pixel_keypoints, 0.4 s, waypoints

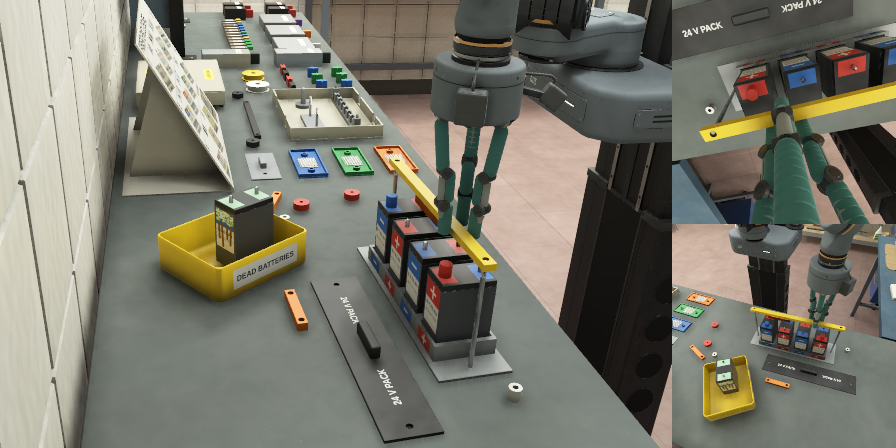R 151 -3 926, -4 89 45, -71 -34 62, 25. Camera 561, 4 -89 -45

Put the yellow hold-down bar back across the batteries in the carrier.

R633371506633517510611502503
